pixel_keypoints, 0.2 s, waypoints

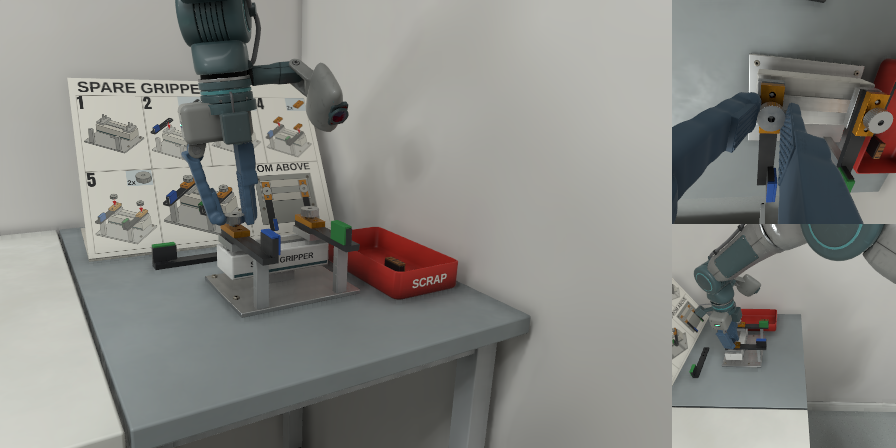R -122 -13 711, 8 95 31, 93 -18 31, 24. Base. Camera 280, 3 -96 -26

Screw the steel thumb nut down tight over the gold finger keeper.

R394347501400485505414482492 B500500500
